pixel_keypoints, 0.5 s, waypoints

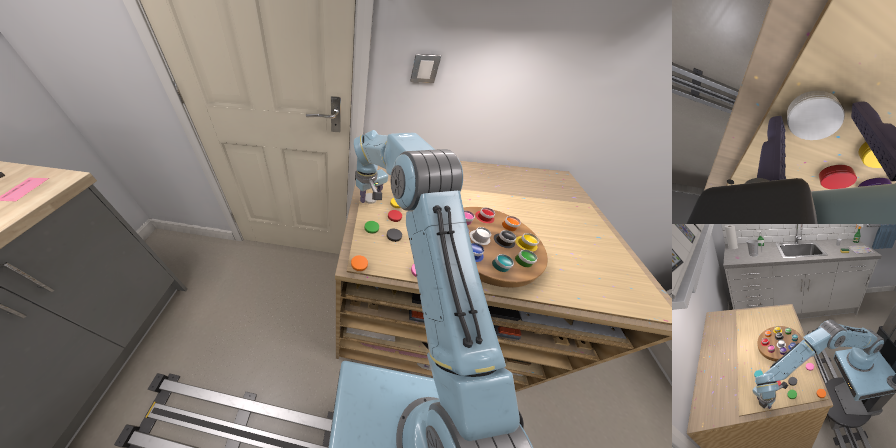R 98 -89 849, 1 68 73, 87 -36 33, 57. Base. Camera 583, 0 -69 -73

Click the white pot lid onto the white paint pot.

R530417501524463510530458491 B500499500
